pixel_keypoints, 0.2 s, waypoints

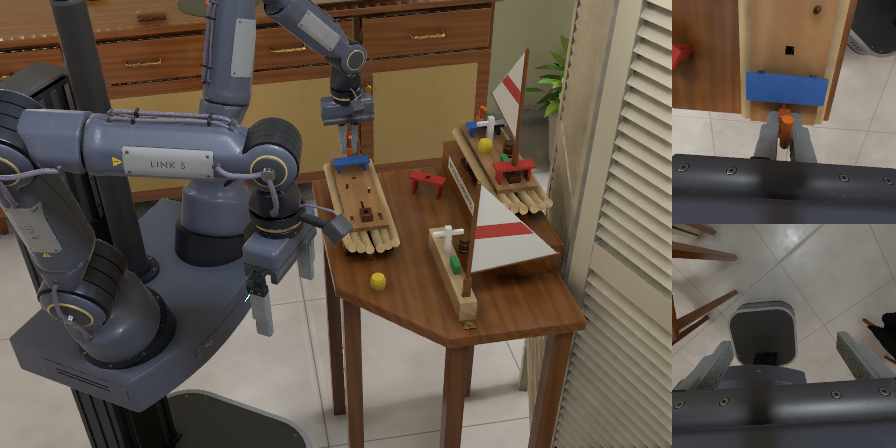R -66 98 1028, 4 80 59, -42 55 -72, 110. L 28 -172 1719, 4 80 59, -99 12 -10, 11. Base. Camera 990, -4 -80 -59

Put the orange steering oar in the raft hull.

R443500500471565500427654500 L510317502507388502516387502 B500500500
